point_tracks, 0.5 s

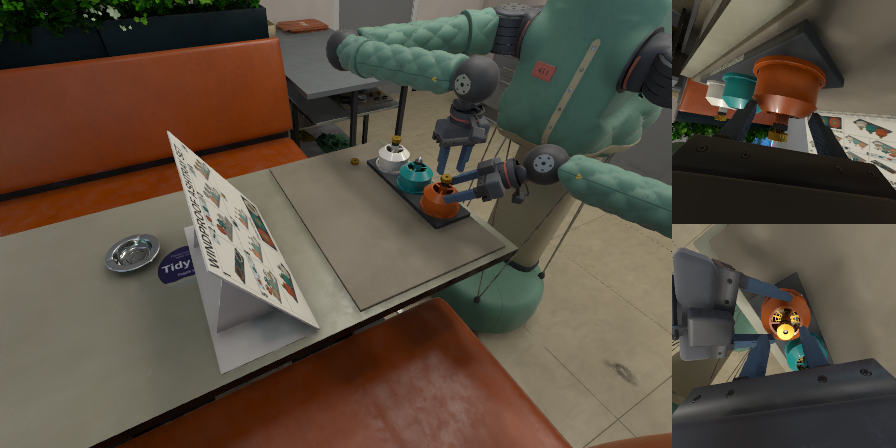R 280 -138 820, -1 73 68, -98 14 -16, 42. L 295 -88 857, -77 19 60, -38 63 -68, 73. Base. Camera 1351, 1 -74 -68
0: (462.9, 120.4, 0.738)
1: (461.4, 165.1, 0.825)
2: (438.1, 168.0, 0.815)
10: (501.4, 175.3, 0.785)
11: (448.2, 199.0, 0.825)
12: (453.4, 178.6, 0.889)
base: (0.000, 0.000, 0.000)

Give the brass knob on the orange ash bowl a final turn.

0: (462.2, 120.1, 0.739)
1: (460.8, 164.8, 0.826)
2: (437.5, 167.7, 0.816)
10: (499.2, 177.2, 0.789)
11: (446.9, 201.3, 0.831)
12: (452.0, 181.1, 0.894)
base: (0.000, 0.000, 0.001)
